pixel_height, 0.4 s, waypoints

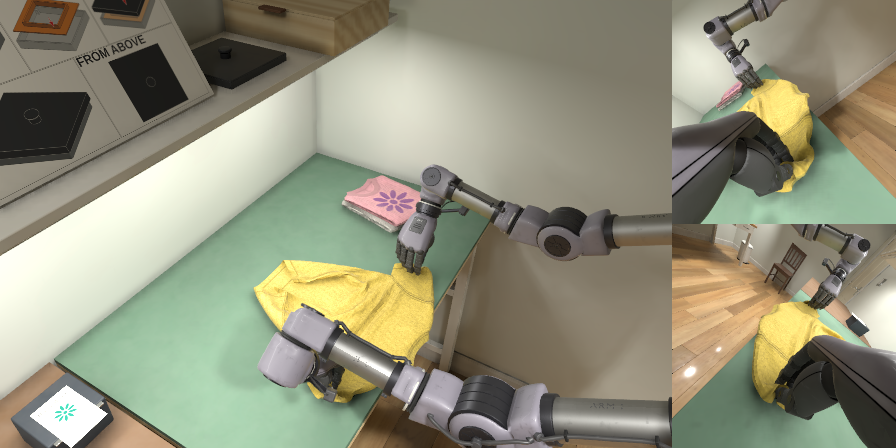R 214 915 1007, -1 100 -2, -52 -2 -85, 0, tips 15 46 121, 21 58 126, 5 56 125, -11 51 122, -29 52 110. L -8 905 640, 1 100 2, -52 2 -85, 0, tips 15 -45 121, 21 -57 125, 5 -56 125, -11 -52 122, -29 -52 109. Base. Camera 938, 0 61 79, 100 -1 0

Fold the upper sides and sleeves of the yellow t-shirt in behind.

R417267024t503520490i499484494m500493497r500500500l500500500 L333375047503500498501t503480490i499515494m500507497r500500500l499499500
